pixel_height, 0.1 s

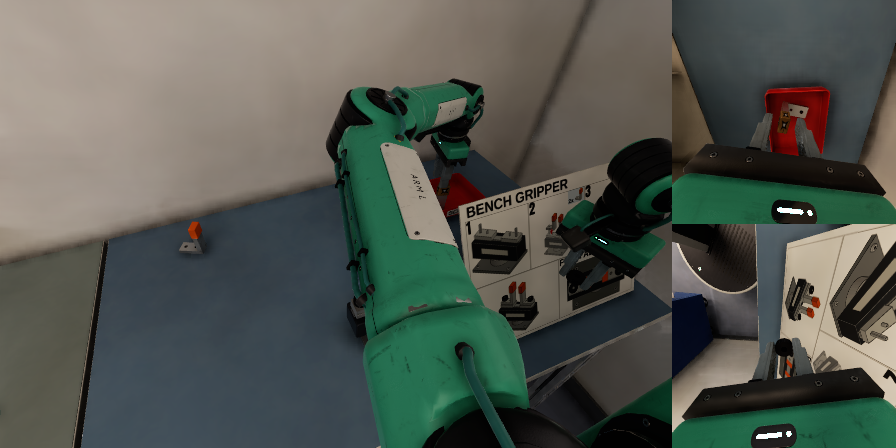R 392 462 348, 6 100 5, -58 0 81, 24. L 258 531 710, 0 100 1, -14 -1 99, 34. Base. Camera 648, -1 70 72, 100 2 0

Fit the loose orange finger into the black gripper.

R576274186500500500476 L423175129500488500500 B500500500
